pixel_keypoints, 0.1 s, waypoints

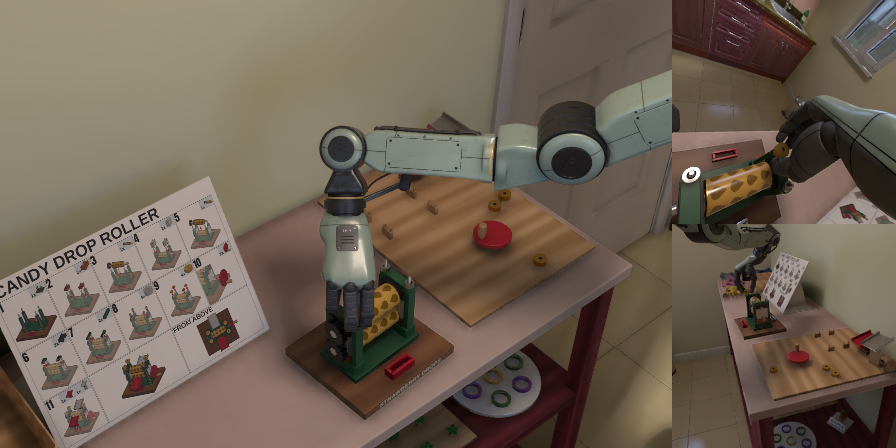R 33 138 1649, 0 75 66, 1 66 -75, 25, tips 20 34 148, 30 79 149, 8 78 150, -13 48 79. Base. Camera 1358, 0 -75 -66

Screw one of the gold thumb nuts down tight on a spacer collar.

R521544500519613498521639501t500504500i500497500m500497500r500500499 B501500500
